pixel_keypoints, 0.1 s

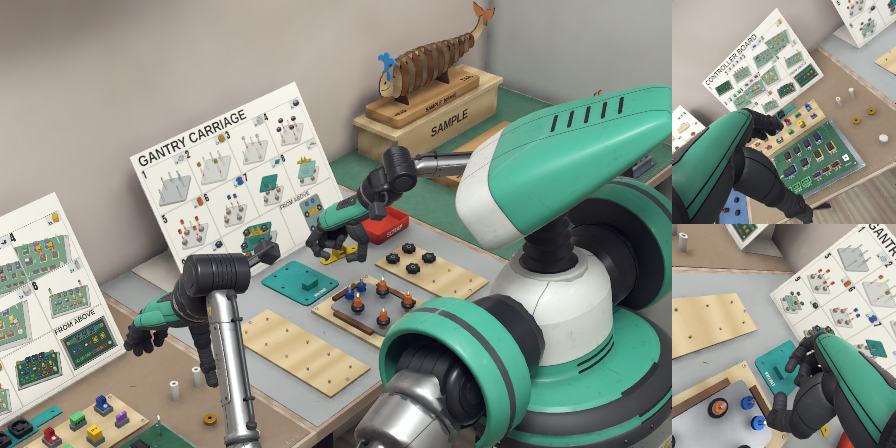R 5 67 2018, 1 84 54, -98 -11 19, 15, tips 18 26 106, 17 69 108, 6 43 74, -10 40 66, -22 39 60. L -205 181 1496, 1 85 53, 73 36 -58, 96, tips 15 12 123, 21 -106 124, 4 -106 125, -13 -107 122, -28 -104 102. Base. Camera 2065, -1 -85 -53

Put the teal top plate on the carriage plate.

R501470500512556500490552500t500497505i500504507m500500507r500500500l500500500 L339591500 B500500500
